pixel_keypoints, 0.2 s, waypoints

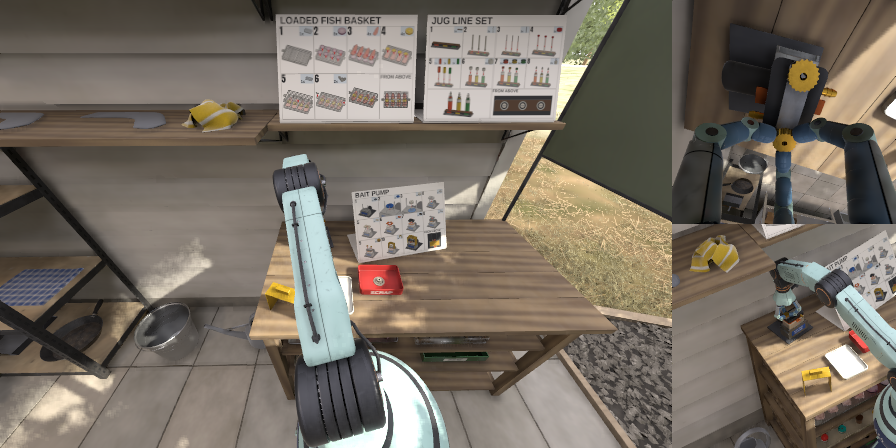R -125 2 976, 0 80 61, -9 60 -79, 21, tips 0 -18 132, 16 10 132, -16 9 132. Base. Head -90 38. Camera 718, 0 -79 -61

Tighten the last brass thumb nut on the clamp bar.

R468464500471497493470501507t500504497i494495496m507497495 B500500500
